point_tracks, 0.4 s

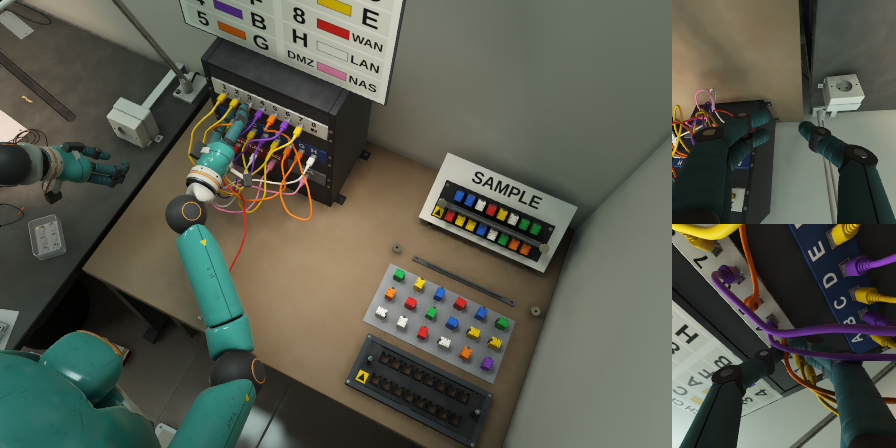R -183 -217 1073, 35 -86 37, -51 16 84, 12, tips 0 -7 145, 12 11 144, -12 33 147. L -454 -124 1123, 36 -11 93, -79 -57 23, 31, tips 0 25 145, 12 -24 147, -12 -23 147. Base. Camera 1171, 3 -43 -90
0: (213.4, 161.2, 1.028)
1: (243.5, 107.9, 1.059)
2: (237.4, 113.3, 1.086)
3: (0.000, -0.007, 0.145)
4: (0.012, 0.011, 0.144)
5: (-0.012, 0.033, 0.147)
10: (62.9, 162.4, 1.012)
11: (102.4, 154.8, 1.129)
12: (119.9, 168.6, 1.117)
13: (0.000, 0.025, 0.145)
14: (0.012, -0.024, 0.147)
15: (-0.012, -0.023, 0.147)
base: (0.000, 0.000, 0.000)

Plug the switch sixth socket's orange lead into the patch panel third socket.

0: (217.9, 157.4, 1.035)
1: (246.8, 105.7, 1.071)
2: (242.8, 109.2, 1.089)
3: (0.000, 0.007, 0.138)
4: (0.012, -0.012, 0.133)
5: (-0.012, 0.032, 0.147)
10: (63.8, 161.8, 1.014)
11: (103.1, 154.3, 1.131)
12: (120.6, 168.1, 1.119)
